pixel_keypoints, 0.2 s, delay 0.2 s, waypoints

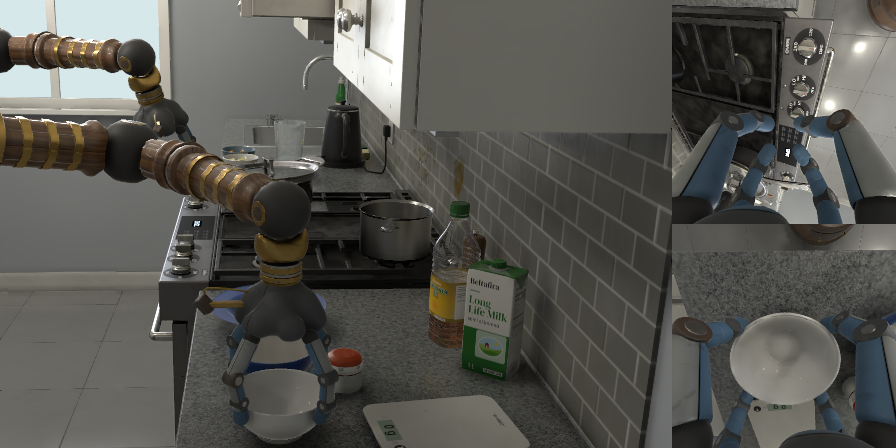R -83 252 1235, -3 96 27, 64 -19 74, 138, tips 0 -78 178, 79 0 179, 0 80 179, -77 0 179. L -371 -121 1959, 23 86 46, -52 51 -69, 45, tips 0 33 179, 32 0 179, 0 -32 179, -32 0 179. Camera 659, 3 -96 -28

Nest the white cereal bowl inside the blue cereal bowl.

R444620495409758500475710491t500511499i481500499m500481499r520500499 L325352501332432499352411502t500500500i500500500m501500500r500500500
